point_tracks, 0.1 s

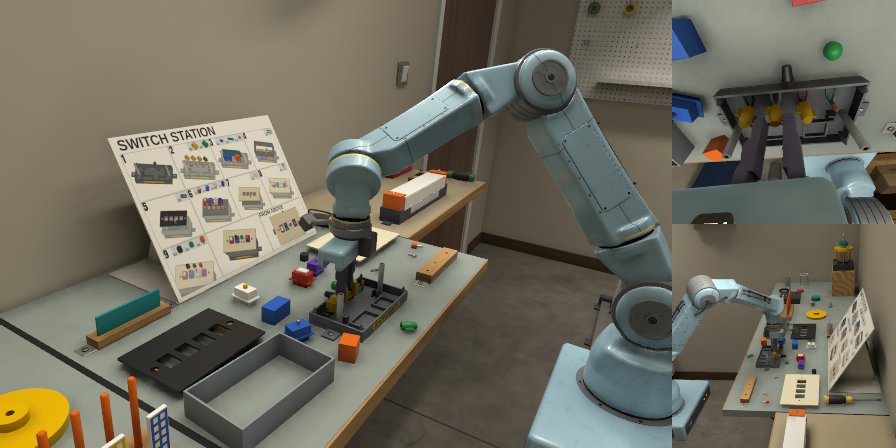R 19 98 854, -5 94 35, 42 -30 86, 18. Camera 437, 5 -94 -34
0: (350.2, 214.1, 0.812)
1: (341.3, 284.9, 0.837)
2: (350.4, 276.0, 0.870)

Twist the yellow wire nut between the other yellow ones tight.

0: (348.4, 217.9, 0.816)
1: (342.4, 288.9, 0.839)
2: (345.8, 278.8, 0.875)
